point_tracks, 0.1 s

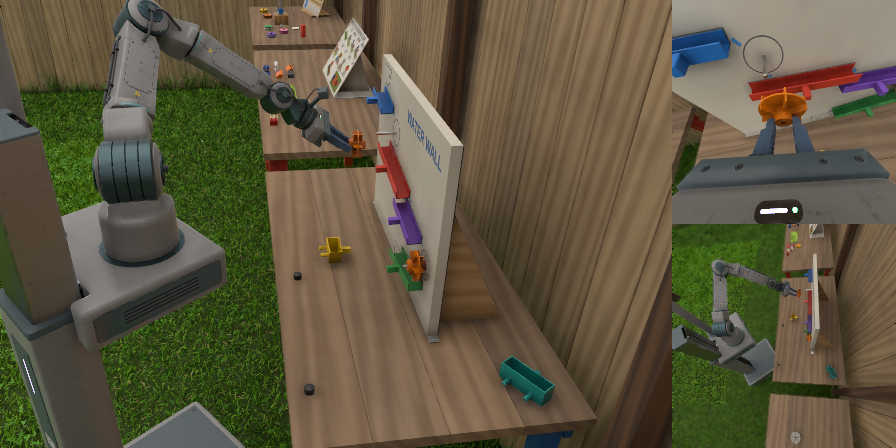R 27 -210 1601, 77 45 44, 5 66 -75, 23. Base. Camera 967, 2 -86 -52
0: (309.1, 119.2, 1.547)
1: (344.8, 138.6, 1.617)
2: (345.7, 147.9, 1.584)
base: (0.000, 0.000, 0.000)

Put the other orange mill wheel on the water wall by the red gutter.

0: (308.8, 113.2, 1.552)
1: (345.1, 135.4, 1.610)
2: (346.1, 138.7, 1.594)
